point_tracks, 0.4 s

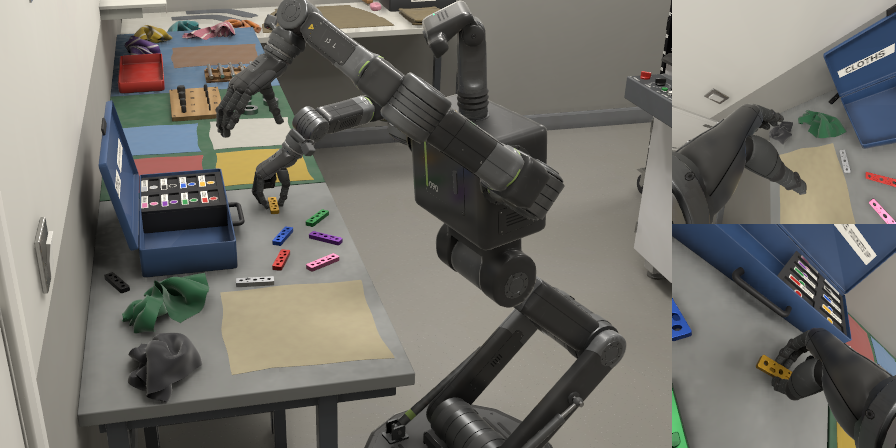R -161 -56 2269, 1 90 44, -99 8 -13, 20, tips 15 28 125, 24 63 126, 6 63 126, -10 40 66, -21 39 60. L -165 -195 1729, 1 90 44, 89 -21 40, 96, tips 15 12 123, 21 -106 124, 4 -106 125, -13 -107 122, -28 -104 102. Base. Camera 1808, -1 -90 -44
0: (269.6, 157.0, 2.217)
1: (279.6, 200.3, 2.272)
2: (264.0, 201.5, 2.266)
3: (0.015, 0.028, 0.125)
4: (0.024, 0.063, 0.126)
5: (0.006, 0.063, 0.126)
6: (-0.010, 0.040, 0.066)
7: (-0.021, 0.039, 0.060)
10: (246.7, 61.8, 1.677)
11: (277.5, 117.6, 1.752)
12: (221.8, 127.2, 1.706)
13: (0.015, 0.012, 0.123)
14: (0.021, -0.106, 0.124)
15: (0.004, -0.106, 0.125)
16: (-0.013, -0.107, 0.122)
17: (-0.028, -0.104, 0.102)
base: (0.000, 0.000, 0.000)

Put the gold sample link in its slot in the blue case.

0: (269.6, 157.0, 2.217)
1: (276.2, 200.6, 2.271)
2: (267.4, 201.3, 2.268)
3: (0.017, 0.046, 0.119)
4: (0.023, 0.055, 0.123)
5: (0.006, 0.055, 0.122)
6: (-0.010, 0.040, 0.063)
7: (-0.020, 0.039, 0.057)
10: (246.7, 61.8, 1.676)
11: (277.5, 117.6, 1.752)
12: (221.8, 127.2, 1.706)
